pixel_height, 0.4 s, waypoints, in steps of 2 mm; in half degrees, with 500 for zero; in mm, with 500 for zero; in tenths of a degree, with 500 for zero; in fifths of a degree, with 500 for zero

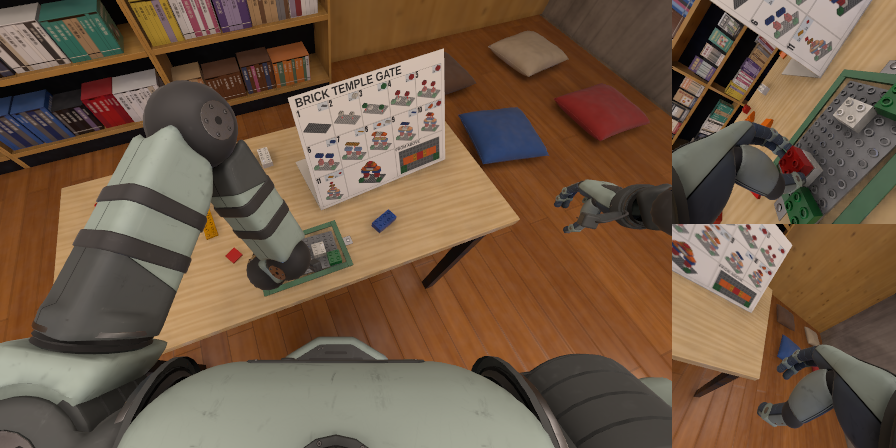R 441 485 275, 0 100 -2, 17 2 98, 44, tips 13 11 104, 20 67 105, 5 68 105, -8 34 55. L -137 656 262, -1 100 0, 29 0 -96, 26, tips 12 -20 104, 20 -58 105, 6 -58 105, -8 -36 47. Base. Head 0 62. Camera 1423, 0 88 47, 100 0 0

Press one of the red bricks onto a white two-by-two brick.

R565215469500500500499t500500500i500500500m500500500r500500500 L280256380500500500486t504471489i498515496m499515494r500501501 B500500500 E500497
